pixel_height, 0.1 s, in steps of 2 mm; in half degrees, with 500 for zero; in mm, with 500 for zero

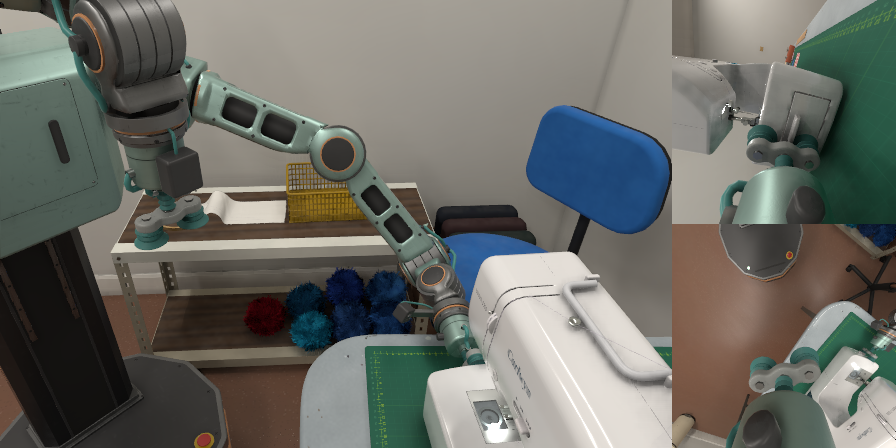R -165 284 419, 0 100 0, 67 0 75, 40. L 203 573 465, 10 4 -99, 0 100 4, 0. Camera 1367, 0 55 83, 100 0 0

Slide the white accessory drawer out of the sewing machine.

R172229541 L477379399500500500500
